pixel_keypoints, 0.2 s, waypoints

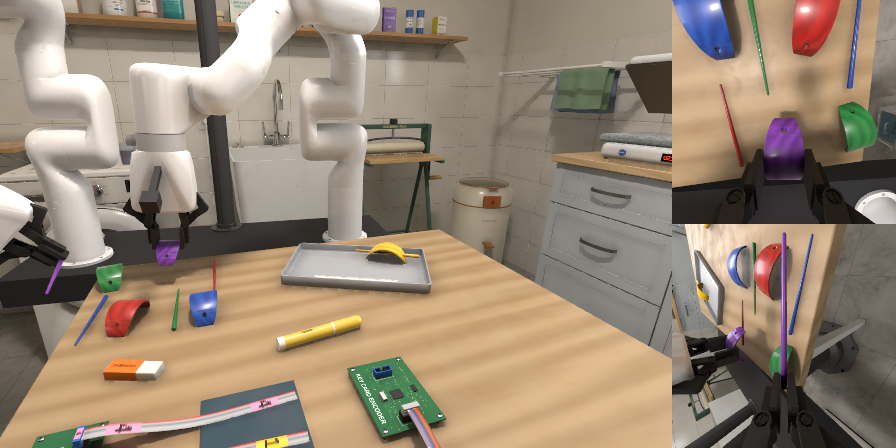R -450 43 579, 63 58 52, -63 77 -9, 6. L -299 18 665, -5 96 29, -98 1 -20, 39. Camera 309, 0 -95 -32

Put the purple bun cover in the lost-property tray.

R133471500218532500209547501 L329413426317519424330521416
